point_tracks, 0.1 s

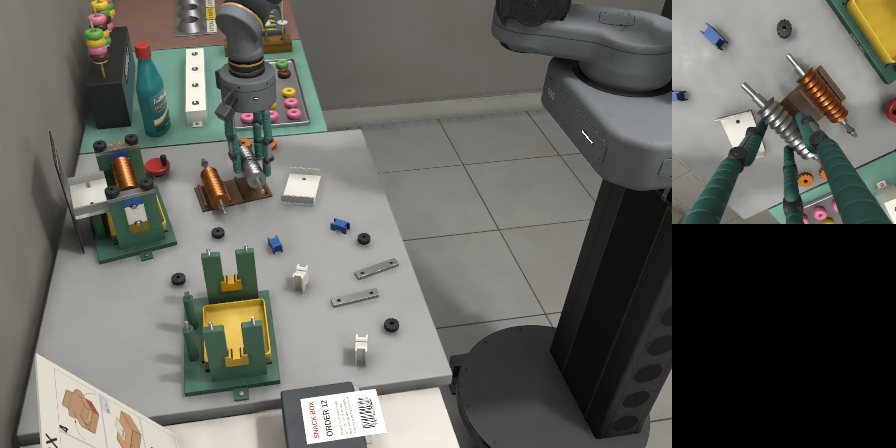R -161 -120 1325, -1 77 64, -94 21 -28, 52. Base. Camera 821, 0 -77 -64
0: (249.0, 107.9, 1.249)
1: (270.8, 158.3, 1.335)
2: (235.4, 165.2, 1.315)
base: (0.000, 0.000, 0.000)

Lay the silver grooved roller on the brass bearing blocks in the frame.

0: (246.3, 100.4, 1.194)
1: (266.3, 154.5, 1.278)
2: (234.0, 160.1, 1.261)
